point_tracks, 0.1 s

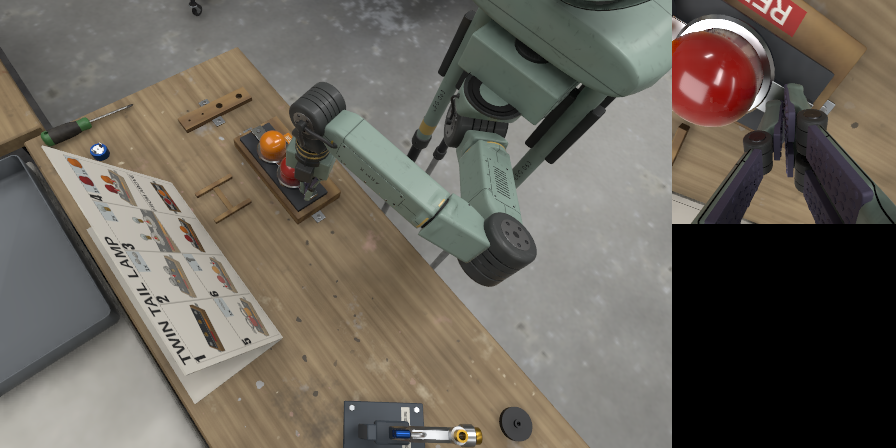R -60 -77 897, -13 42 90, 93 36 -4, 0. Camera 1714, 11 -42 -90
0: (310.8, 154.5, 0.789)
1: (302.0, 184.7, 0.898)
2: (311.0, 188.2, 0.897)

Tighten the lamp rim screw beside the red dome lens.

0: (312.3, 154.9, 0.789)
1: (305.5, 183.4, 0.900)
2: (311.2, 190.2, 0.895)
